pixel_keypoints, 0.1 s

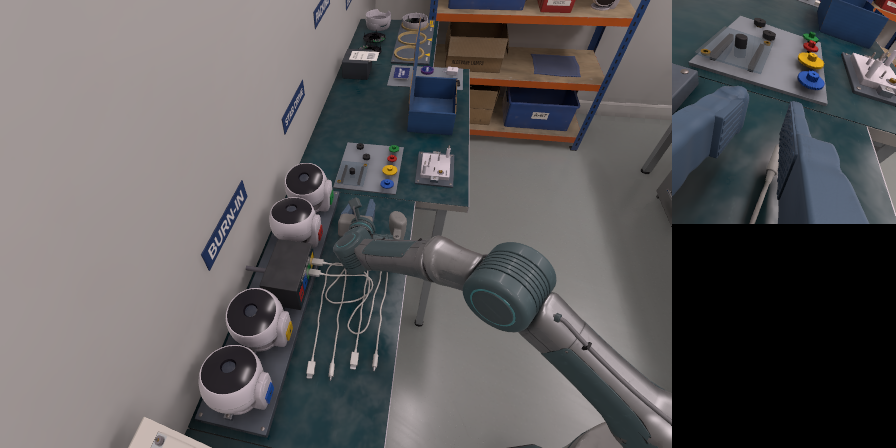R 92 -52 1131, 21 -48 85, 98 11 -17, 30. Base. Camera 866, -6 -66 -75

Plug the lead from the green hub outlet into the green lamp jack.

R526505503527474502540477503 B500500500
